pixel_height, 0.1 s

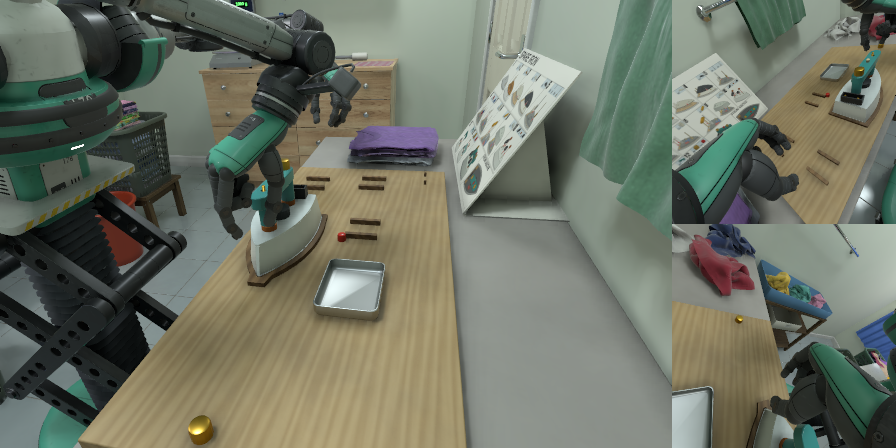R -117 233 436, -2 100 -2, -77 -3 -64, 18, tips 15 24 124, 15 70 125, 7 44 73, -10 41 66, -21 39 60. L -32 208 871, -17 96 -20, -75 0 67, 36, tips 15 -21 125, 24 -73 126, 7 -72 126, -10 -40 66, -21 -39 59. Base. Camera 364, -2 48 88, 100 4 0

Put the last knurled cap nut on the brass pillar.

R242253114499471500501t500500500i500500500m500500500r500500500l500500500 L325118156500500500501t500500500i500500500m500500500r500500500l500500500 B500500500
